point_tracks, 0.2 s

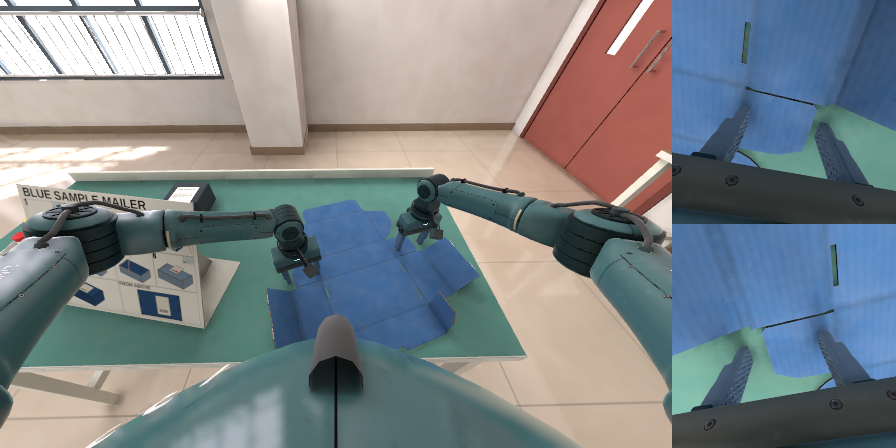R 226 60 711, -6 71 70, -94 20 -28, 70. L -91 139 634, 6 68 73, -94 28 -18, 70. Base. Head 0 46. Camera 566, 0 -70 -72
0: (420.9, 213.8, 0.627)
1: (420.5, 239.1, 0.724)
2: (395.7, 245.7, 0.698)
10: (293.6, 247.3, 0.546)
11: (286.0, 278.7, 0.626)
12: (317.7, 268.3, 0.642)
base: (0.000, 0.000, 0.000)
head: (0.000, 0.801)

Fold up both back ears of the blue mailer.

0: (419.3, 215.2, 0.629)
1: (418.9, 240.6, 0.726)
2: (394.2, 247.0, 0.700)
10: (294.4, 247.8, 0.548)
11: (287.0, 279.0, 0.628)
12: (318.4, 268.6, 0.644)
